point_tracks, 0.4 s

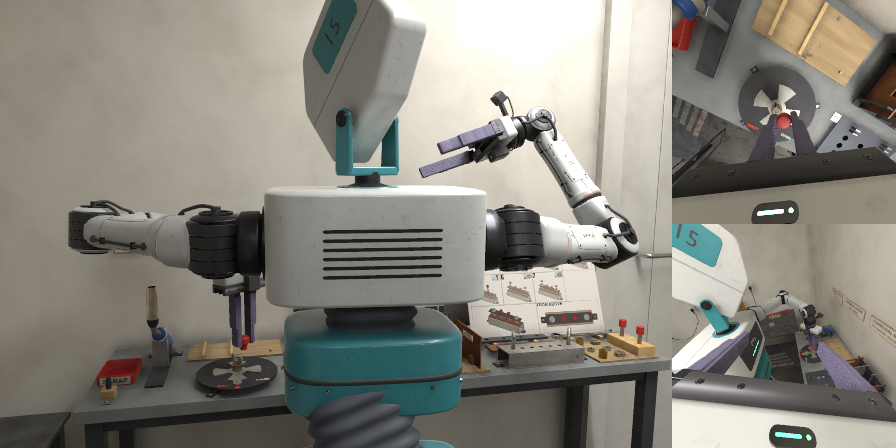R 211 -136 1064, -92 33 -19, -10 25 96, 128. L -213 265 1147, 0 99 13, 66 -9 75, 25. Base. Camera 485, 0 -99 -11
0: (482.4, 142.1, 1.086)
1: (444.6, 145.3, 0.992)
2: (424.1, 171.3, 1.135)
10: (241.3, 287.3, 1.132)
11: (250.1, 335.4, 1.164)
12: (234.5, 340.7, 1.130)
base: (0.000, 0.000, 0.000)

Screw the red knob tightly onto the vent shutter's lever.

0: (482.5, 141.9, 1.086)
1: (444.6, 145.1, 0.992)
2: (424.2, 171.1, 1.135)
10: (235.0, 303.2, 1.068)
11: (237.2, 355.2, 1.092)
12: (235.1, 358.9, 1.071)
